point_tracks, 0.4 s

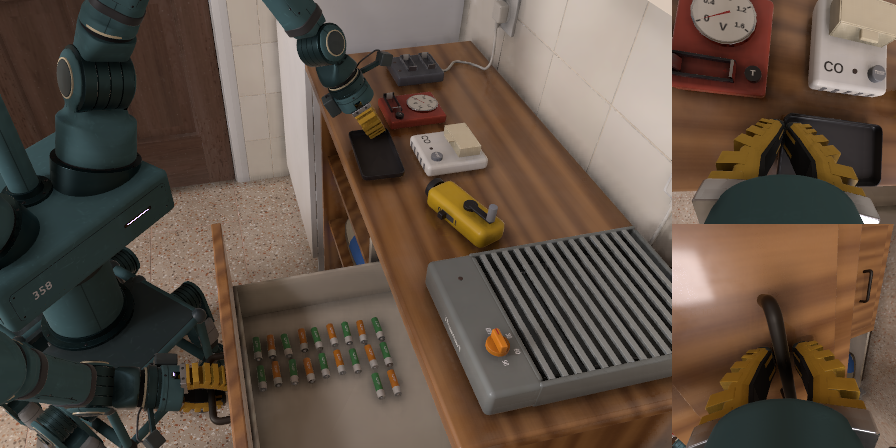R -188 267 952, 92 10 38, -33 74 59, 22. L 74 -192 1147, 51 63 58, 16 59 -79, 0. Camera 944, 0 -73 -68
0: (142.7, 387.1, 0.906)
1: (222.4, 379.4, 0.940)
2: (217.0, 394.1, 0.965)
10: (342.0, 77.7, 1.077)
11: (373.9, 127.6, 1.139)
12: (371.7, 122.9, 1.155)

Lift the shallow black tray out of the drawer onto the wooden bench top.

0: (143.1, 387.0, 0.906)
1: (222.7, 379.7, 0.941)
2: (217.4, 393.8, 0.964)
10: (341.8, 85.6, 1.088)
11: (373.4, 134.8, 1.150)
12: (371.2, 130.1, 1.166)
